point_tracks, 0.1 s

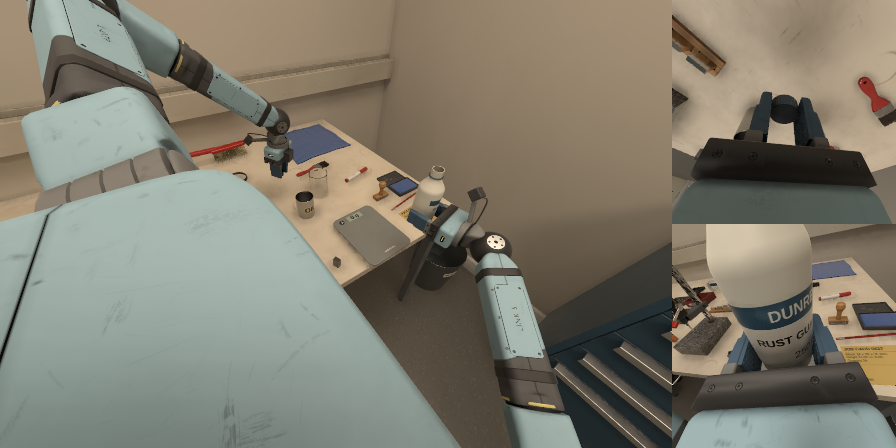R 218 -35 578, -69 -52 50, 72 -51 47, 57. L -201 -189 798, -14 67 73, 34 -66 67, 30. Camera 577, 0 -69 -73
0: (465.2, 234.9, 0.517)
1: (411.0, 216.9, 0.560)
2: (427.4, 202.6, 0.595)
10: (276.9, 138.0, 0.710)
11: (282.0, 166.5, 0.814)
12: (274.8, 173.5, 0.781)

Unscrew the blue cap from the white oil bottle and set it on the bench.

0: (465.6, 234.5, 0.517)
1: (412.5, 215.6, 0.561)
2: (426.5, 203.0, 0.593)
10: (268.7, 147.0, 0.753)
11: (275.9, 175.5, 0.847)
12: (272.4, 178.1, 0.834)
